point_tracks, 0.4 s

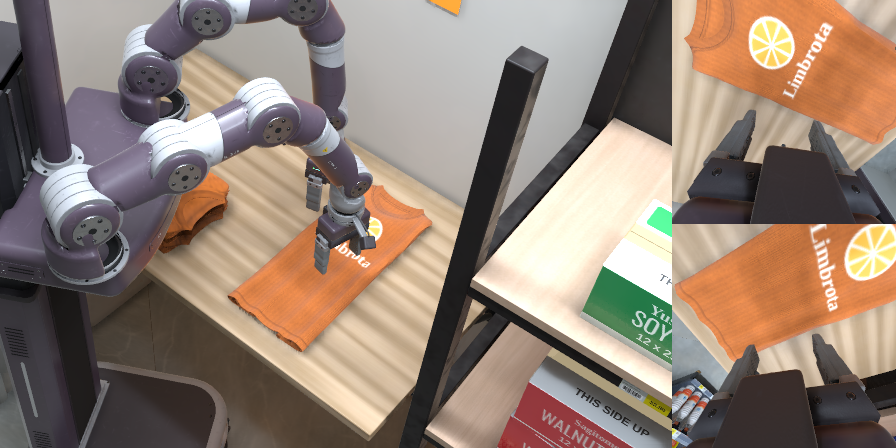R 4 65 1860, -10 68 73, 78 -40 48, 78. L -30 -69 1973, -9 67 74, -40 65 -65, 77. Base. Camera 1519, 9 -68 -73
0: (343.7, 214.3, 1.773)
1: (318.0, 265.9, 1.837)
2: (355.9, 245.3, 1.884)
10: (325.7, 149.1, 1.885)
11: (311.3, 205.2, 1.942)
12: (330.0, 176.2, 2.005)
base: (0.000, 0.000, 0.000)

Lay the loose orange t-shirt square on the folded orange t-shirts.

0: (359.6, 211.2, 1.784)
1: (336.4, 265.6, 1.843)
2: (368.1, 239.7, 1.899)
10: (318.5, 155.8, 1.870)
11: (300.2, 211.2, 1.928)
12: (327.3, 184.6, 1.988)
